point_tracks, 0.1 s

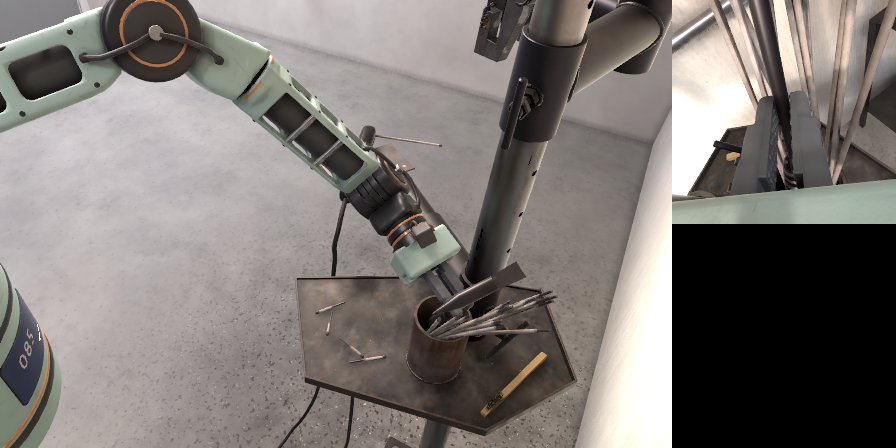R 183 129 762, 53 79 -30, -84 46 -28, 9. Camera 818, 1 -72 -70
0: (417.9, 246.5, 0.798)
1: (476.1, 311.4, 0.766)
2: (459.8, 321.9, 0.758)

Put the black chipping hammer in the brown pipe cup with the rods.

0: (417.4, 244.4, 0.796)
1: (473.2, 310.9, 0.764)
2: (462.0, 318.3, 0.758)
